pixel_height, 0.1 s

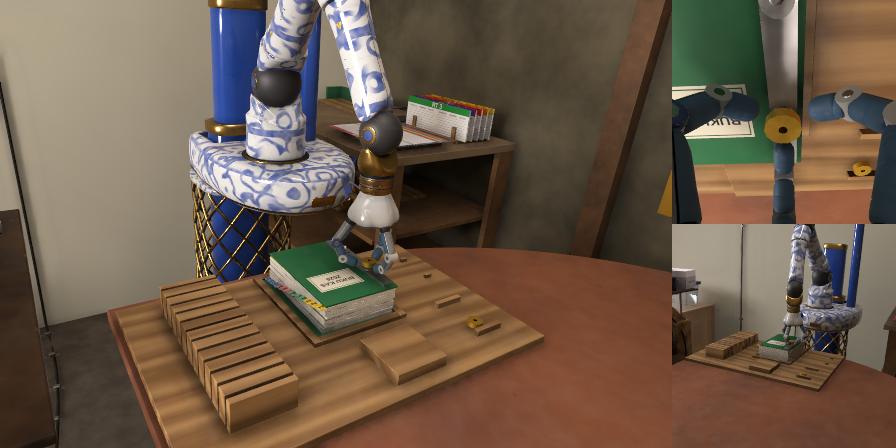R 88 434 834, 1 100 0, 100 -1 0, 41, tips 0 -29 133, 25 14 133, -25 14 133. Base. Camera 524, 2 39 92, 100 -6 0

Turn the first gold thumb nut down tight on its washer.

R368265090500440500501t500500500i500500500m500500500 B500500500
